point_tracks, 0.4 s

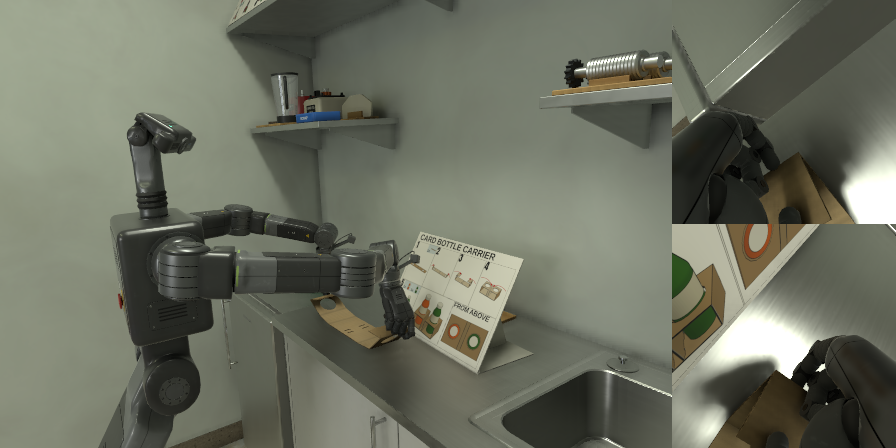R 165 296 1288, -15 84 52, 49 52 -70, 19, tips 17 24 106, 17 72 108, 6 44 74, -10 40 66, -21 39 59. L -14 248 1592, 26 95 -16, 44 -27 -86, 19, tips 17 -24 106, 16 -74 108, 6 -43 74, -10 -40 66, -21 -39 60. Base. Camera 1507, -6 -98 -19
0: (404.5, 297.2, 1.225)
1: (390.6, 325.2, 1.302)
2: (398.8, 334.9, 1.274)
3: (0.017, 0.024, 0.106)
4: (0.017, 0.072, 0.108)
5: (0.006, 0.044, 0.074)
6: (-0.010, 0.040, 0.066)
7: (-0.021, 0.039, 0.059)
10: (322.0, 261.7, 1.612)
11: (333.5, 294.8, 1.576)
12: (328.6, 296.3, 1.609)
13: (0.017, -0.024, 0.106)
14: (0.016, -0.074, 0.108)
15: (0.006, -0.043, 0.074)
16: (-0.010, -0.040, 0.066)
17: (-0.021, -0.039, 0.060)
base: (0.000, 0.000, 0.000)

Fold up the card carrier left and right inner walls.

0: (399.2, 292.6, 1.243)
1: (388.2, 323.9, 1.311)
2: (395.8, 331.7, 1.284)
3: (0.017, 0.024, 0.107)
4: (0.017, 0.066, 0.107)
5: (0.006, 0.044, 0.075)
7: (-0.021, 0.039, 0.060)
10: (325.0, 261.1, 1.592)
11: (335.2, 295.4, 1.566)
12: (330.4, 295.9, 1.597)
13: (0.017, -0.024, 0.107)
14: (0.018, -0.066, 0.108)
15: (0.007, -0.044, 0.075)
17: (-0.021, -0.039, 0.059)
